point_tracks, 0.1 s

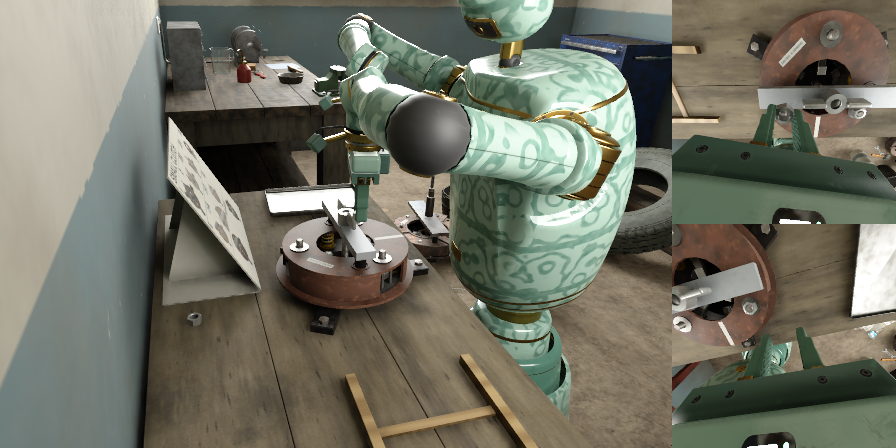R 59 -138 1130, -3 90 44, -26 -43 87, 34. L 45 -23 919, -2 90 44, -4 -44 90, 23. Base. Camera 582, 2 -90 -44
0: (364.1, 107.8, 1.078)
1: (365.1, 165.4, 1.106)
2: (357.7, 157.6, 1.153)
10: (362.7, 146.4, 0.866)
11: (358.6, 205.3, 0.938)
12: (360.6, 215.1, 0.899)
base: (0.000, 0.000, 0.000)

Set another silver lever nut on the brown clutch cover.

0: (364.1, 107.9, 1.078)
1: (365.2, 165.4, 1.106)
2: (357.7, 157.6, 1.153)
10: (380.8, 160.6, 0.885)
11: (375.8, 219.8, 0.947)
12: (378.7, 224.5, 0.929)
